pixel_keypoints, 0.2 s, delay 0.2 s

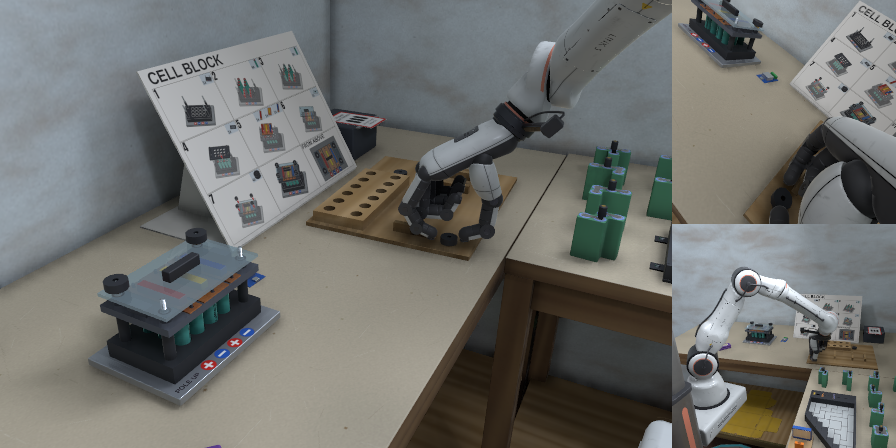R 174 26 985, -2 94 33, -98 -8 16, 16, tips 25 40 155, 24 93 157, 9 62 105, -14 57 94, -30 56 85. Base. Camera 469, 0 -90 -44

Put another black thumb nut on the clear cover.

R616417503621529503598526503t500500500i500500500m500500499r500500500l501500499 B500500500
